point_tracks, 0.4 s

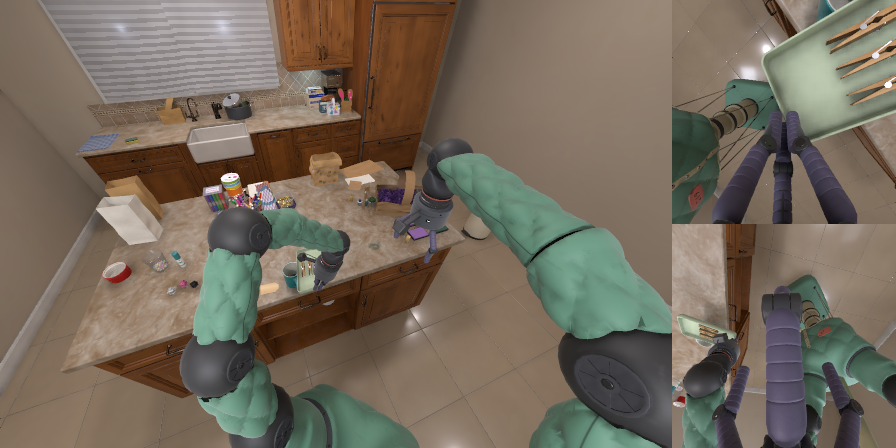R 216 53 594, 0 72 69, 91 29 -30, 102. L -69 234 837, -31 73 61, -16 -68 72, 7. Camera 904, 0 -72 -70
0: (429.7, 208.1, 0.511)
1: (393.8, 235.8, 0.613)
2: (440.6, 250.3, 0.576)
10: (325.6, 266.0, 0.764)
11: (316.2, 282.4, 0.847)
12: (316.9, 288.7, 0.828)

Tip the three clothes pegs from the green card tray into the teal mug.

0: (429.6, 208.2, 0.511)
1: (393.7, 235.8, 0.613)
2: (440.5, 250.3, 0.576)
10: (309.3, 262.2, 0.739)
11: (312.3, 280.4, 0.826)
12: (312.8, 285.0, 0.812)
